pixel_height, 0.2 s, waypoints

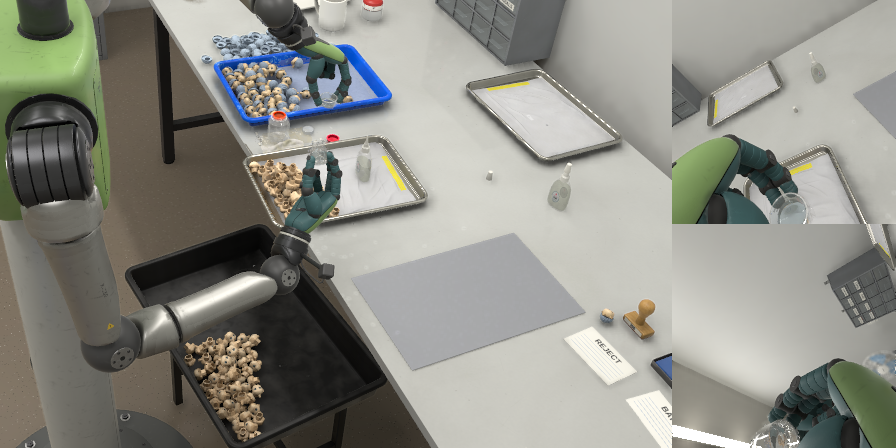R 48 938 1254, -12 -93 35, 68 18 71, 24, tips 15 26 125, 24 65 126, 6 65 126, -10 43 56, -22 42 51. L 63 937 1465, 8 98 -16, -88 0 -48, 27, tips 15 -25 124, 24 -68 126, 6 -67 125, -10 -41 60, -22 -40 55. Camera 1233, 5 65 75, 100 -8 0

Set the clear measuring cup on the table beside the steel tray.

R321162295500484506485t501518495i498492497m500490496r500499500l500500500 L334092280500490500485t500495499i500502499m500503499r500500500l500500500
